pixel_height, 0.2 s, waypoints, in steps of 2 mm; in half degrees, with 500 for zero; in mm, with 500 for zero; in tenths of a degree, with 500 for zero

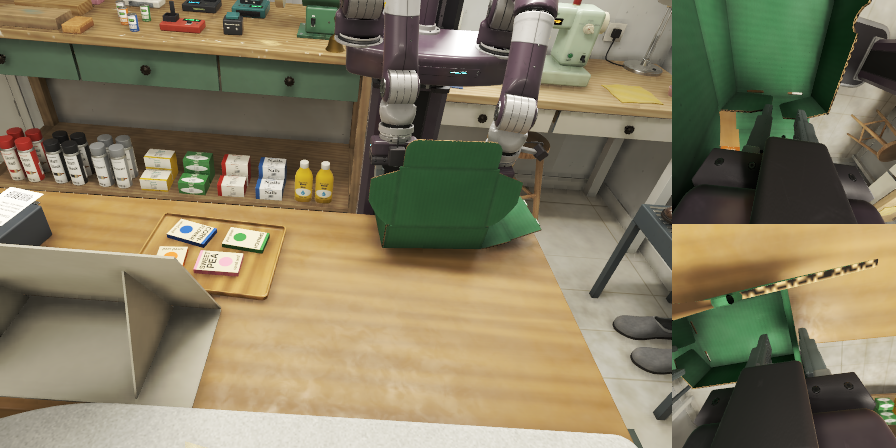R 155 565 820, 3 97 -22, -100 3 -3, 41. L 360 582 835, 0 99 11, 2 -11 99, 33. Base. Camera 1473, 4 62 78, 100 -7 0

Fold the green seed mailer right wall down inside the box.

R403194454519500502519 L479203443500500500501
